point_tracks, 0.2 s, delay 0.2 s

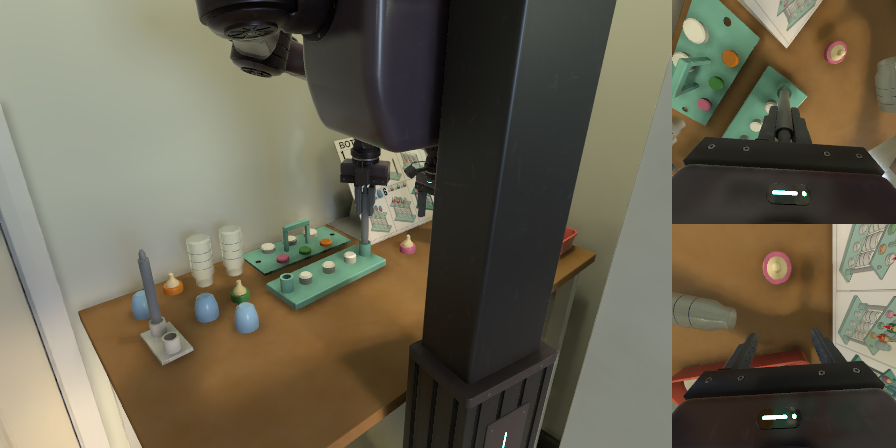R 265 -17 1196, 1 91 41, -55 -34 77, 78. L 70 -35 1071, 1 91 41, 96 10 -25, 18. Base. Camera 556, -1 -91 -41
0: (435.9, 174.6, 1.147)
1: (445.4, 222.9, 1.159)
2: (419.6, 211.0, 1.234)
10: (364.5, 161.1, 1.022)
11: (371.5, 209.5, 1.067)
12: (356.2, 208.1, 1.076)
base: (0.000, 0.000, 0.000)

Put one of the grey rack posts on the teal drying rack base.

0: (435.8, 174.7, 1.147)
1: (445.4, 223.0, 1.159)
2: (419.5, 211.1, 1.234)
10: (364.9, 159.8, 1.021)
11: (367.9, 208.1, 1.067)
12: (359.8, 207.3, 1.072)
